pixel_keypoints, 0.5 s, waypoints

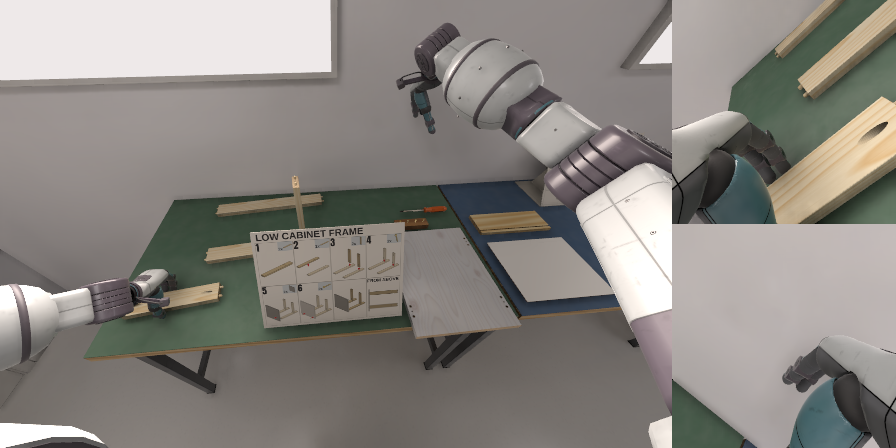R 303 -358 821, 37 64 68, -5 -71 70, 119, tips 21 -14 152, 33 129 154, 9 131 155. L -541 240 761, -16 71 69, 22 71 -67, 72, tips 21 -12 153, 33 -104 155, 9 -104 155. Base. Head 2 46. Camera 1538, 0 -70 -72

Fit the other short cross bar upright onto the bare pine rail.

Rt500500500i500502500m500500500 L316581500327629507333595494t500493500i500509500m500509500 B500500500
